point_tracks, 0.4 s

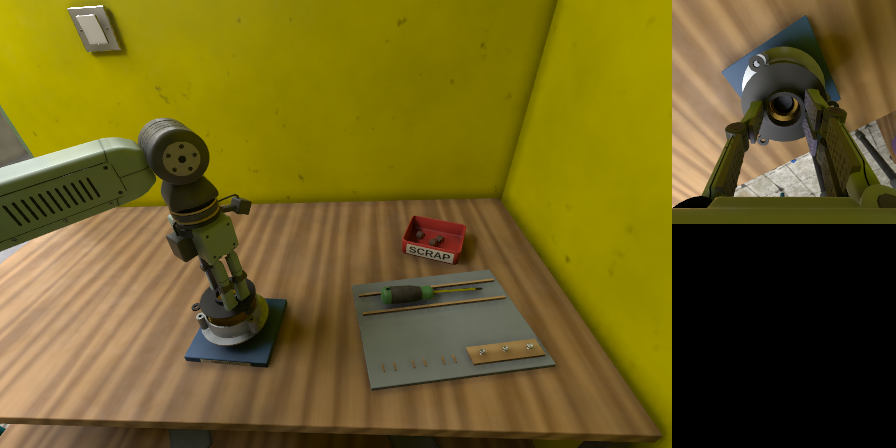R -187 107 543, 6 81 59, 80 32 -51, 42. Base. Camera 511, -6 -81 -58
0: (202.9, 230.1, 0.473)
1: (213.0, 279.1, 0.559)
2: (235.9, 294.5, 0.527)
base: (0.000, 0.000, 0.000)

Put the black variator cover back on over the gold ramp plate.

0: (204.1, 233.4, 0.477)
1: (215.3, 282.8, 0.560)
2: (235.0, 296.1, 0.533)
